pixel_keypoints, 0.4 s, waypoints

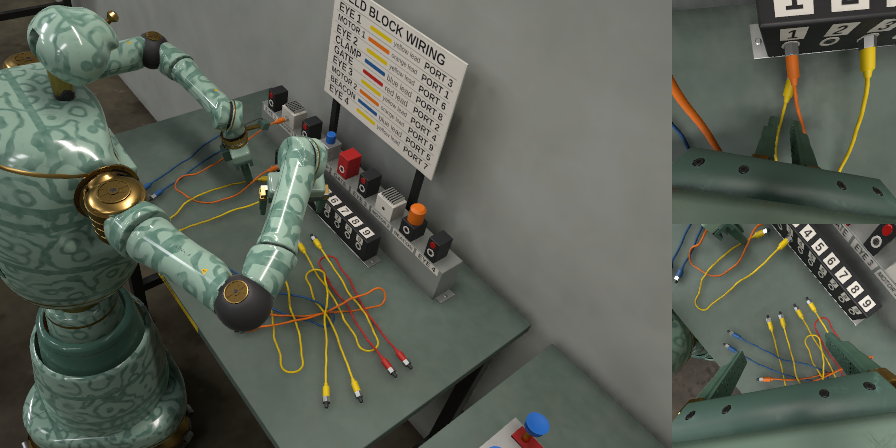R -97 -35 1232, -17 40 90, 98 -4 20, 110. L -243 -138 1567, 11 62 77, 31 72 -62, 19. Base. Camera 1937, 12 -69 -71

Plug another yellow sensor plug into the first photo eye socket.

R460435500 L400386510413439510409425510 B500500500
